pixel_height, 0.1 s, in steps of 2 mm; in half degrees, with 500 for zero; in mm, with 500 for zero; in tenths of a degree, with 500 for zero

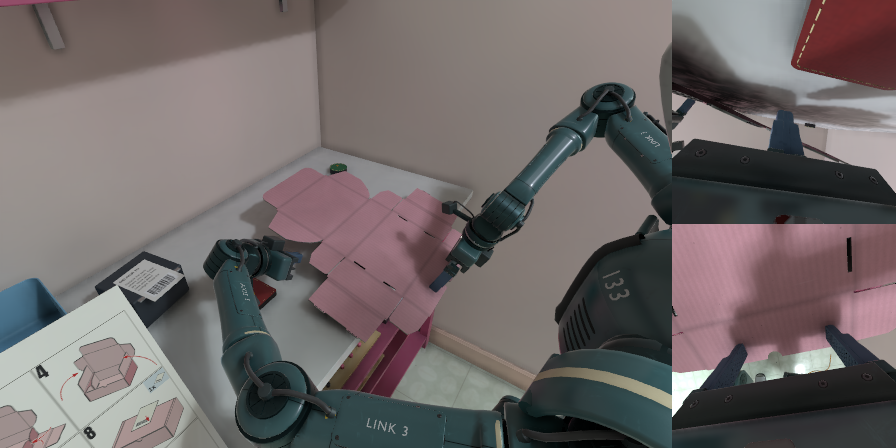R 239 585 622, -32 92 22, 57 0 82, 110. L -102 539 622, 47 56 68, -82 -1 58, 0. Base. Camera 1359, -1 58 81, 100 2 0

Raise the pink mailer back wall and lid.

R445270385500500500500 L301256405501498498500 B500500500
